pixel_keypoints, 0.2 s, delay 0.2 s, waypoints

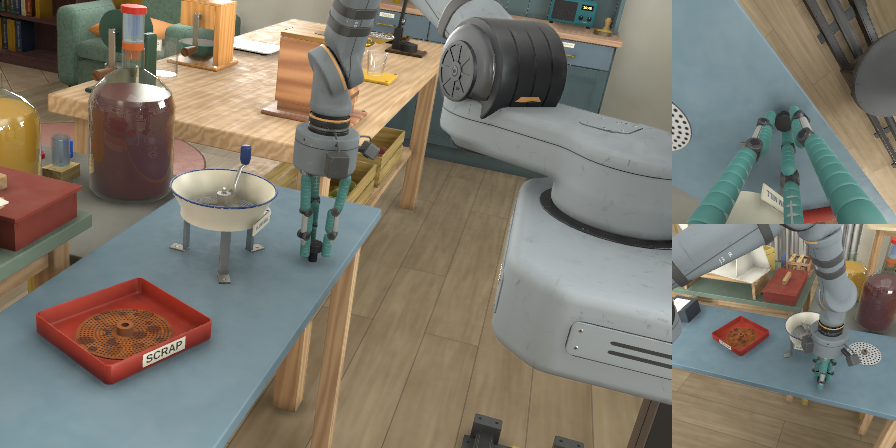R -36 36 1240, -12 91 39, 97 20 -16, 26. Camera 550, 12 -91 -39

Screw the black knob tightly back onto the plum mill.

R487420497468520496489526498
